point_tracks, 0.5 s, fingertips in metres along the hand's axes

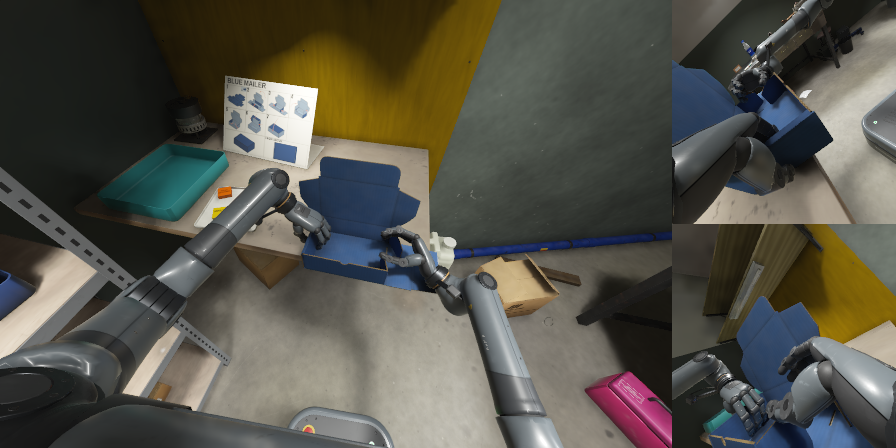R 133 57 654, -97 -11 19, 16 -94 28, 40, tips 19 20 123, 26 76 124, 6 77 125, -15 78 121. L -73 57 736, 5 68 73, -97 -14 20, 15, tips 18 -38 121, 25 -68 124, 6 -70 124, -15 -71 120. Base. Head 8 48. Camera 1458, 0 -67 -74
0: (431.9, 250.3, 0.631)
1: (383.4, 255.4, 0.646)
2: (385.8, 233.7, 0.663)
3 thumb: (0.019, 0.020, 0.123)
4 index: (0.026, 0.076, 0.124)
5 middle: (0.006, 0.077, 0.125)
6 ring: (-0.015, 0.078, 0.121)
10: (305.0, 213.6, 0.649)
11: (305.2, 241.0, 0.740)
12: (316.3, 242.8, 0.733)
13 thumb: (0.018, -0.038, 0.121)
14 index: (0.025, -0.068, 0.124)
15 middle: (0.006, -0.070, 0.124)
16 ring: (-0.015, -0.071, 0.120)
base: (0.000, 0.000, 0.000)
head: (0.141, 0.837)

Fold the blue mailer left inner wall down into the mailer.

0: (431.7, 250.6, 0.633)
1: (383.4, 256.1, 0.647)
2: (385.8, 233.5, 0.665)
3 thumb: (0.017, 0.017, 0.124)
5 middle: (0.006, 0.076, 0.124)
6 ring: (-0.016, 0.077, 0.121)
10: (305.5, 213.6, 0.649)
11: (308.0, 241.4, 0.739)
12: (314.3, 242.4, 0.735)
13 thumb: (0.019, -0.052, 0.116)
14 index: (0.024, -0.058, 0.122)
15 middle: (0.006, -0.065, 0.123)
16 ring: (-0.015, -0.069, 0.120)
